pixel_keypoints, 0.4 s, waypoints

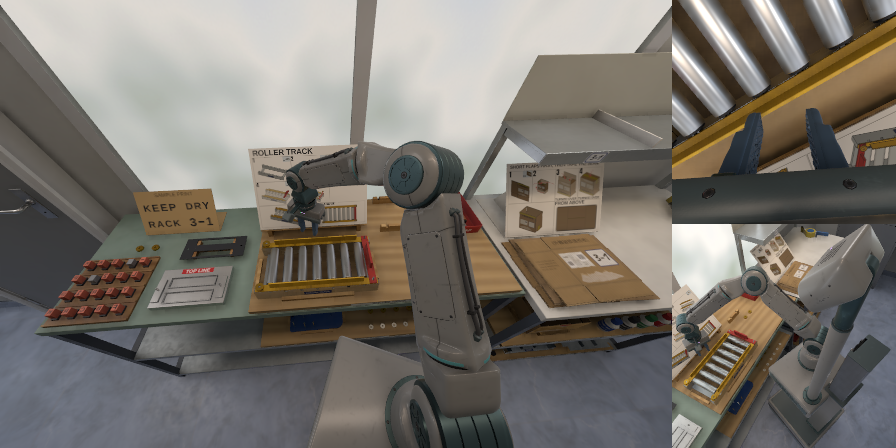R -94 20 781, 0 67 74, -93 -28 25, 36. Base. Head 18 48. Camera 735, 0 -67 -74

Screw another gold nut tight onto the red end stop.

R517464513522502523507503501 B500500500
